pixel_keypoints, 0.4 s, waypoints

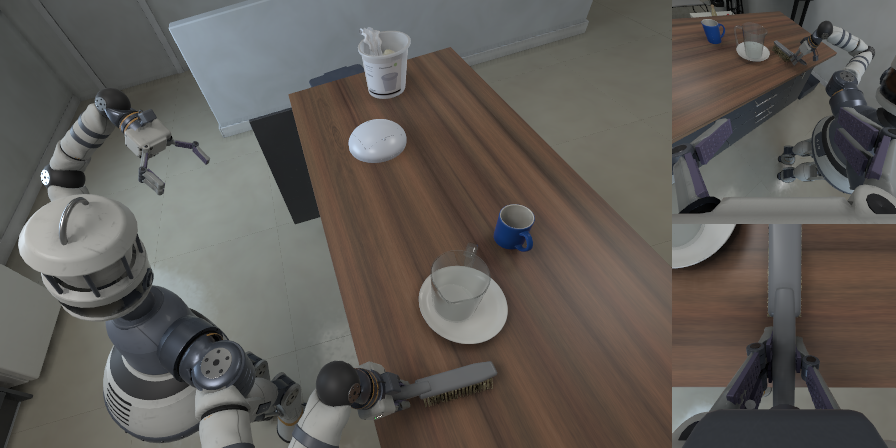R 130 350 703, 55 43 72, 22 75 -62, 20. L -346 -113 799, 71 70 4, -53 57 -62, 120. Camera 826, -17 -60 -78

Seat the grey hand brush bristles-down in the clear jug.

R533743471560743466564759483 L313371500
